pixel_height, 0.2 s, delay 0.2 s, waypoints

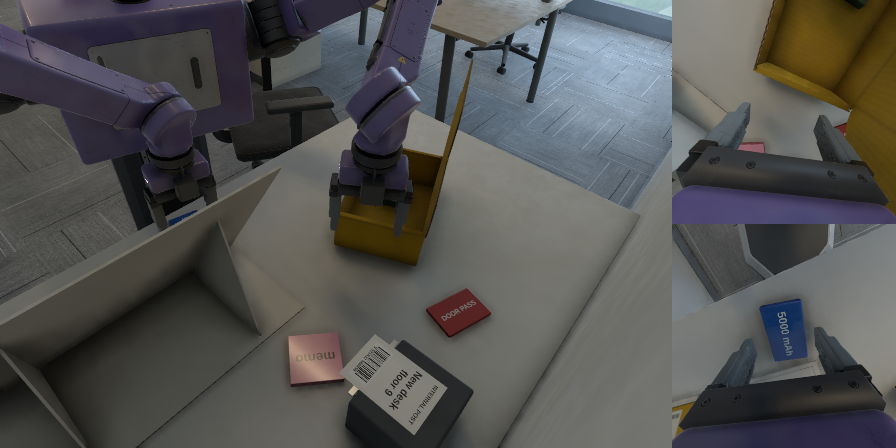R -238 554 567, -1 100 -1, 81 1 59, 81. L 73 482 500, 0 100 2, 100 0 -8, 90. Base. Camera 596, 4 70 71, 100 -5 0

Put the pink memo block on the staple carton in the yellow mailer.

R187218040501500499500 L330288113499482500500 B500500500
